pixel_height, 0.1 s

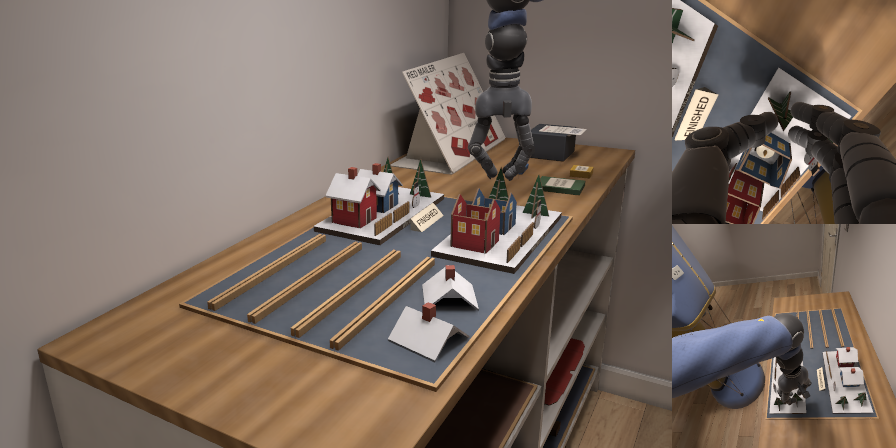R 334 398 1302, 2 100 3, 100 -2 -6, 12, tips 0 -18 176, 15 17 178, -15 16 178. Base. Camera 513, -1 37 93, 100 4 0

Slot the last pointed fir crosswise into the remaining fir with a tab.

R499169110497513503501t500501500i500500500m500500500 B500500500
